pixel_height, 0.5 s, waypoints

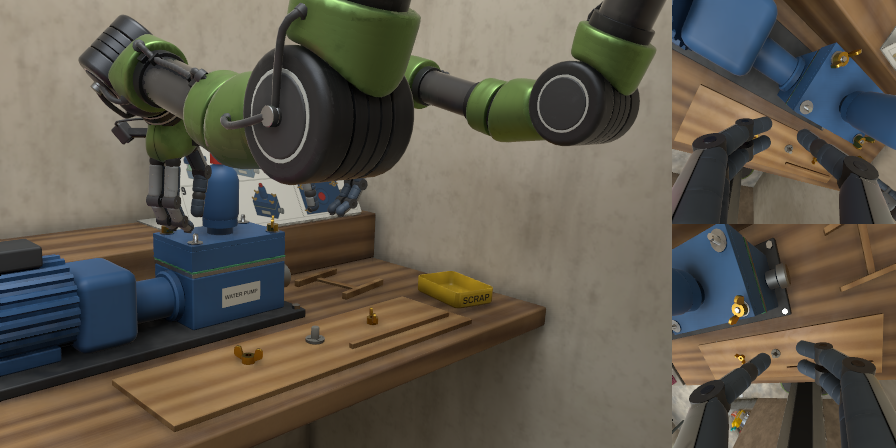R -9 186 1039, -17 97 -15, 80 23 55, 28, tips 0 -23 146, 12 22 147, -12 22 146. L -194 180 897, 9 96 25, 32 -26 91, 27, tips 0 23 146, 12 -21 146, -12 -22 147. Base. Camera 375, 1 21 98, 100 -3 0

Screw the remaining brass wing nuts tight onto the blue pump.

R372247128507541484501t500500500i500501500m500500500 L245270132479483504501t500500500i500500500m500500500 B500500500
